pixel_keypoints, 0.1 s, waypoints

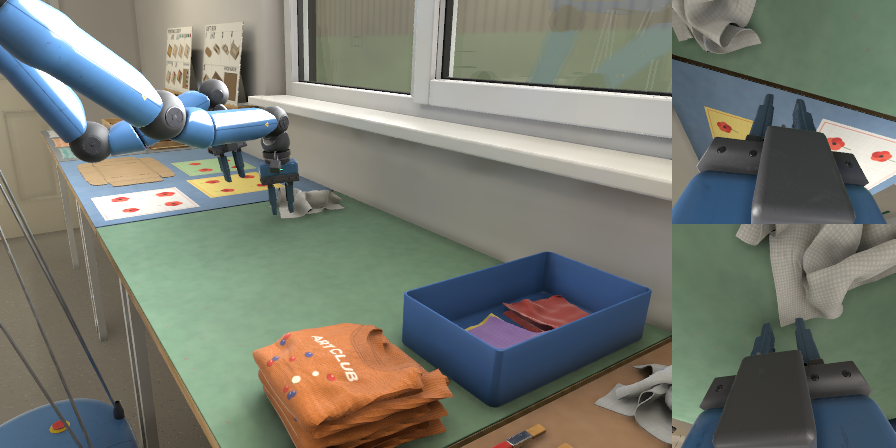R -139 -41 1382, 6 94 34, 97 -14 20, 32. L -279 -135 1467, 16 90 41, -83 35 -44, 30. Base. Camera 1209, 0 -95 -32

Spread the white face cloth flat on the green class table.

R441408501436477502456473501 L387363500390430500407421500 B500500500
